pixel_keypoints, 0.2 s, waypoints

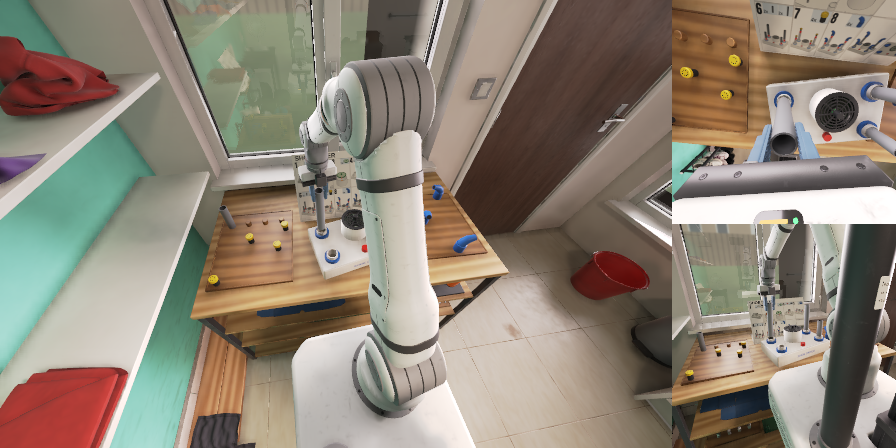R -58 -95 772, 0 65 76, 94 -26 22, 31. Base. Head -12 49. Camera 790, 0 -66 -75

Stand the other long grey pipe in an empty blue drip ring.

R480415502477460504487456500 B500500500 E504498
